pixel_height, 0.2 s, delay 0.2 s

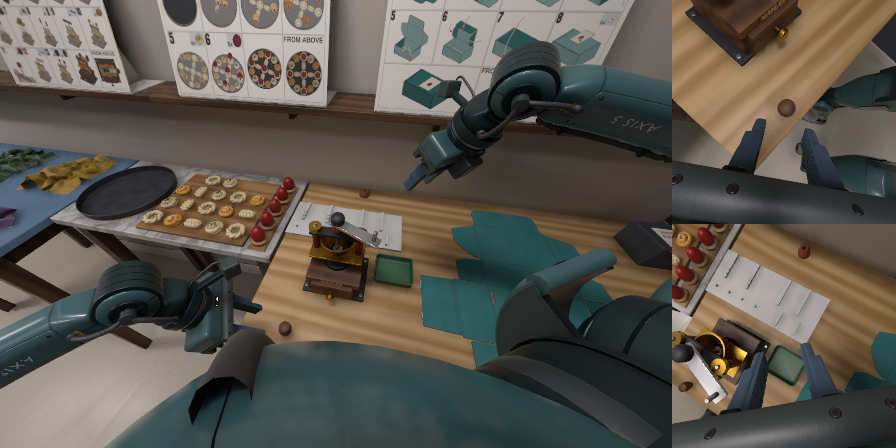R 166 257 373, -22 90 38, 87 1 49, 37. L -154 437 167, 48 86 16, 33 0 -94, 40. Base. Head -20 46. Camera 530, 0 72 70, 100 0 0

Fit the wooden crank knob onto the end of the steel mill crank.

R428176276507486503500 L260321087500504500500 B500500500 E500500
